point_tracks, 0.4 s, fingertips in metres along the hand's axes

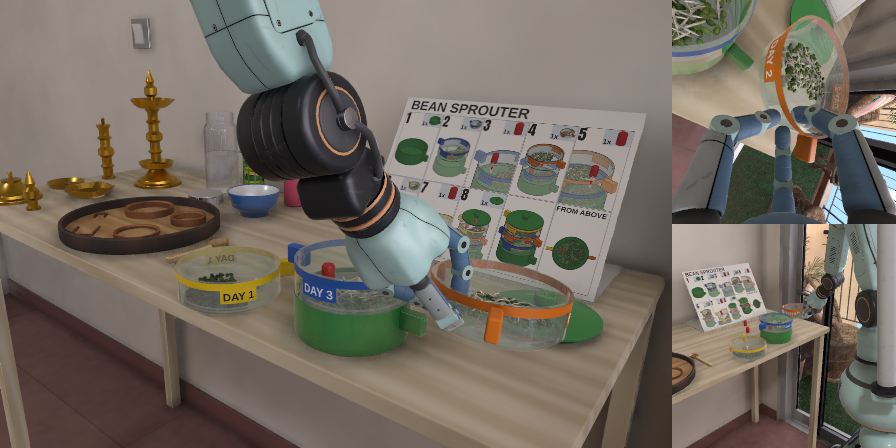R 113 79 554, 55 59 59, 80 -17 -58, 13, tips 0 -13 145, 15 8 146, -12 5 144. Base. Camera 341, 2 -96 -30
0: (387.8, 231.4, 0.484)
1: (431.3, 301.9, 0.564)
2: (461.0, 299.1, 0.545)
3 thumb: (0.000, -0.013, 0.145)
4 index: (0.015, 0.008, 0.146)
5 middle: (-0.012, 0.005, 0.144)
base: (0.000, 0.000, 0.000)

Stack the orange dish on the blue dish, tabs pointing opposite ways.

0: (392.3, 162.3, 0.461)
1: (417.9, 238.1, 0.555)
2: (437.1, 233.0, 0.549)
3 thumb: (0.000, -0.013, 0.144)
4 index: (0.009, 0.006, 0.143)
5 middle: (-0.010, 0.006, 0.144)
